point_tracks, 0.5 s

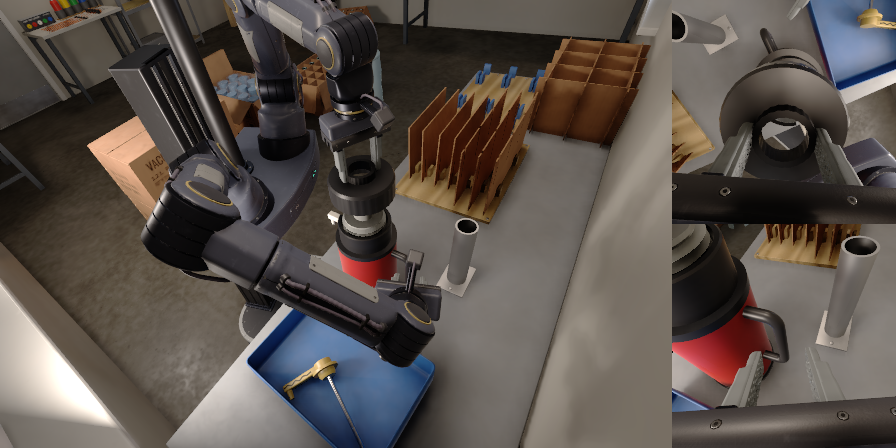R 148 115 687, 25 -16 95, 97 9 -24, 40. L 45 -105 648, 14 67 73, -91 38 -18, 58. Base. Camera 1536, -14 -67 -72
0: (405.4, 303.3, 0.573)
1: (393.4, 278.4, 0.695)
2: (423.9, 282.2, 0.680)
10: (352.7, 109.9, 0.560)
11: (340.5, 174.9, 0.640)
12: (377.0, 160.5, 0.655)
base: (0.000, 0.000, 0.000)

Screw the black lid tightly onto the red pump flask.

0: (404.8, 310.9, 0.589)
1: (392.2, 282.8, 0.710)
2: (422.1, 285.3, 0.696)
10: (351.5, 113.9, 0.552)
11: (341.7, 178.4, 0.633)
12: (374.0, 165.5, 0.645)
